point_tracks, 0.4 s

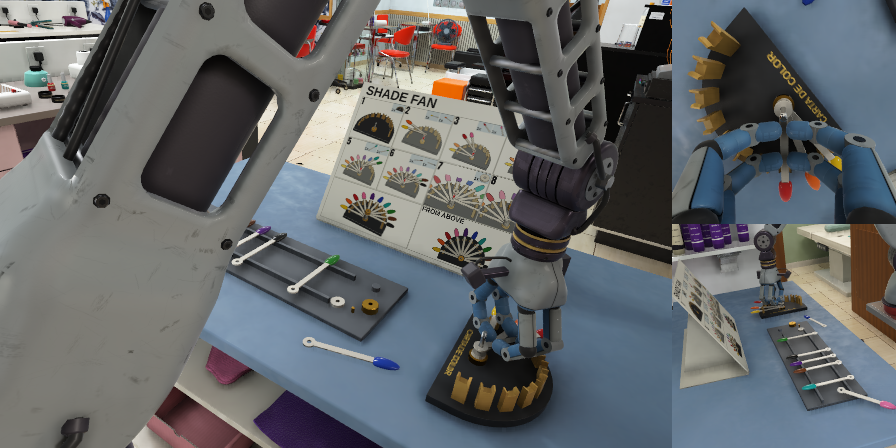R 224 160 584, -7 88 48, -31 -47 83, 3, tips 18 -9 130, 18 10 130, -18 10 131, -18 -10 131. Base. Camera 437, 6 -88 -48
0: (528.3, 268.4, 0.527)
1: (509.0, 349.4, 0.575)
2: (498.0, 337.0, 0.594)
3: (0.018, -0.009, 0.130)
4: (0.018, 0.010, 0.130)
5: (-0.018, 0.010, 0.131)
6: (-0.018, -0.010, 0.131)
base: (0.000, 0.000, 0.000)

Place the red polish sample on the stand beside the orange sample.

0: (526.8, 273.3, 0.531)
1: (506.9, 352.3, 0.580)
2: (497.7, 341.8, 0.597)
3: (0.018, 0.004, 0.120)
4: (0.018, -0.010, 0.116)
5: (-0.018, -0.011, 0.116)
6: (-0.018, 0.011, 0.116)
